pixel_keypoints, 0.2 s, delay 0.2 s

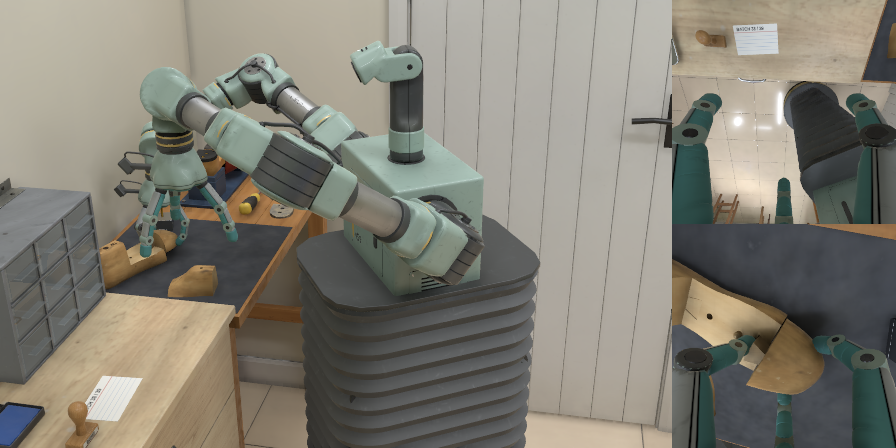R -419 35 2202, -5 95 31, 53 -24 81, 72, tips 0 -43 146, 37 22 146, -39 23 146. L -254 13 1556, 3 90 43, -33 -39 86, 142, tips 0 82 147, 71 -41 147, -71 -41 147. Base. Camera 1001, -3 -90 -43

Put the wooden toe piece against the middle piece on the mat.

R326449504313527503334518498t500525493i463483485m537482486 L342411500340482500358540500
